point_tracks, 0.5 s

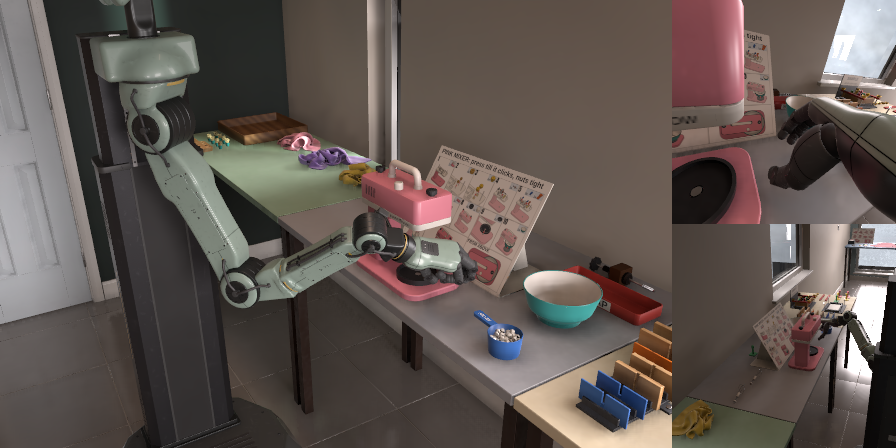R 262 122 1425, 32 61 73, 95 -17 -27, 51, tips 19 22 148, 30 91 150, 8 94 150, -14 49 79. Base. Camera 1549, -3 -92 -39
0: (436.6, 245.4, 1.337)
1: (431.7, 277.2, 1.434)
2: (461.8, 272.7, 1.415)
3: (0.019, 0.022, 0.148)
4: (0.030, 0.091, 0.150)
5: (0.008, 0.094, 0.150)
6: (-0.014, 0.049, 0.079)
base: (0.000, 0.000, 0.000)

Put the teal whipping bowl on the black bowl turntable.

0: (450.7, 238.4, 1.322)
1: (455.3, 275.7, 1.403)
2: (477.1, 269.6, 1.388)
3: (0.019, 0.031, 0.149)
4: (0.030, 0.081, 0.150)
5: (0.008, 0.080, 0.150)
